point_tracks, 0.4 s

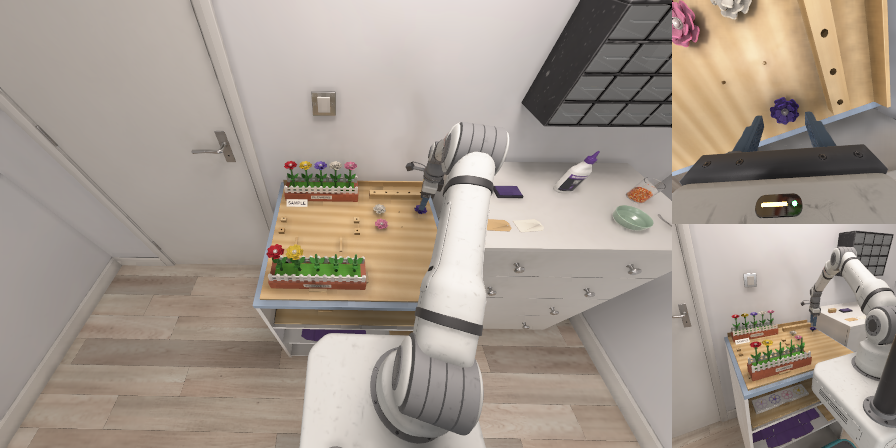R 348 -91 990, 0 63 77, 32 -73 60, 60. Base. Head 2 51. Camera 793, 0 -63 -78
0: (431.0, 177.0, 0.897)
1: (420.9, 207.2, 0.966)
2: (423.1, 193.7, 1.014)
base: (0.000, 0.000, 0.000)
head: (0.031, 0.890)

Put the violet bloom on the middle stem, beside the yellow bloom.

0: (431.3, 177.6, 0.903)
1: (421.1, 207.6, 0.972)
2: (423.5, 194.2, 1.020)
head: (0.029, 0.888)
